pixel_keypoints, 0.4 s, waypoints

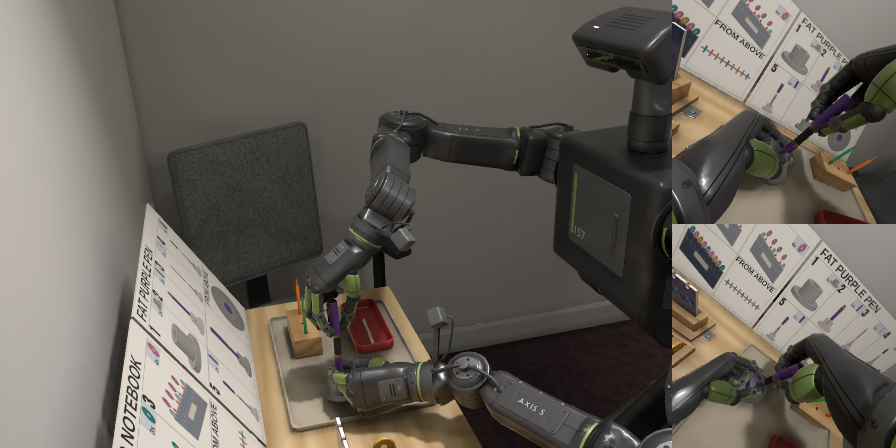R 0 162 1089, 6 92 38, -95 16 -25, 8, tips 15 35 124, 23 59 125, 7 58 126, -10 43 56, -22 42 51. L 10 235 1115, -50 -4 86, 84 -27 48, 0, tips 15 -40 123, 16 -61 124, 7 -45 63, -10 -43 56, -22 -42 51. Base. Camera 723, -7 -91 -41

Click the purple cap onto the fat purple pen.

R494557504505655503493660504t500507498i500497499m500496498r500500501l501500501 L546739500t506463478i512549464m500500500r500500500l500500500 B500500500
